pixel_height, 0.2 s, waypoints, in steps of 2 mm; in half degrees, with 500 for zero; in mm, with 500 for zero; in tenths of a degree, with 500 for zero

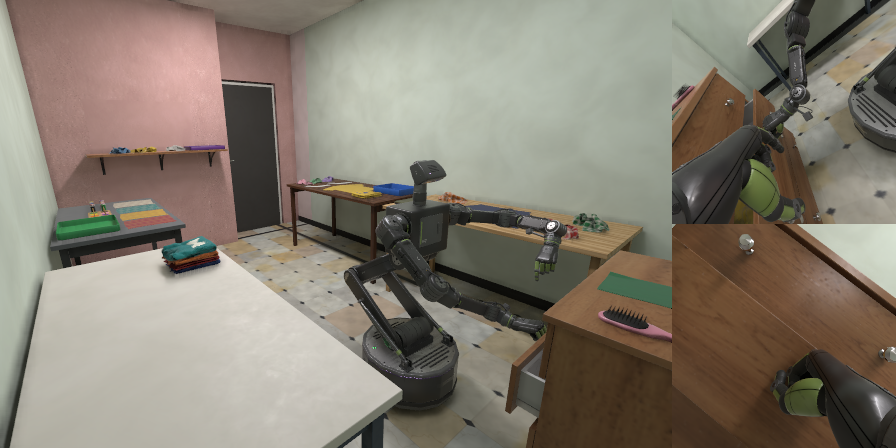R 812 818 1104, 50 74 -45, 56 -68 -48, 0, tips 35 64 103, 20 42 64, 5 40 65, -10 38 59, -22 38 55. L 904 634 1350, 1 100 -1, 71 0 71, 47, tips 15 -4 124, 15 -90 125, 6 -43 74, -10 -40 66, -21 -39 60. Base. Camera 1370, -1 27 96, 100 2 0

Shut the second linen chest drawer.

R552346279499502499500t499502499i500500501m500504506r500500499l500500501 L539274368500500500499t500501500i500500500m500500500r500500500l500500500 B500500500
